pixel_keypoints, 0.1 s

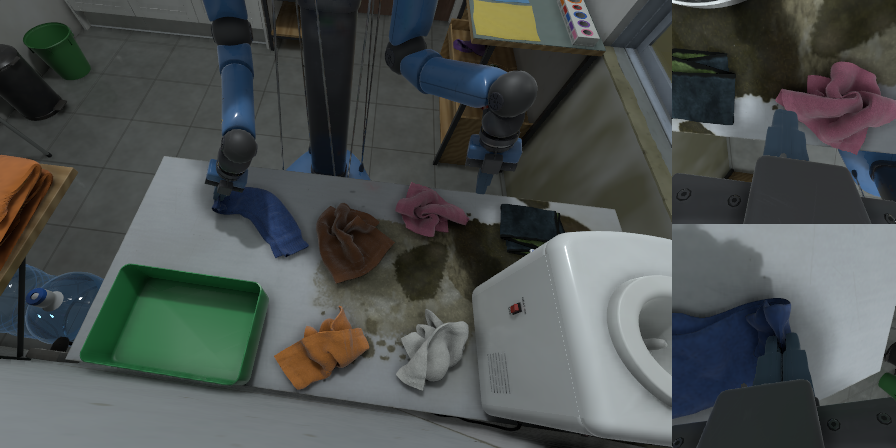R -327 -83 868, -49 41 77, -87 -20 -45, 6. L 335 -87 712, 13 62 77, -94 -18 30, 0. Base. Camera 1540, 2 -46 -89

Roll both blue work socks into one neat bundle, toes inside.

R401424515387456501382454504 L657378500 B500500500
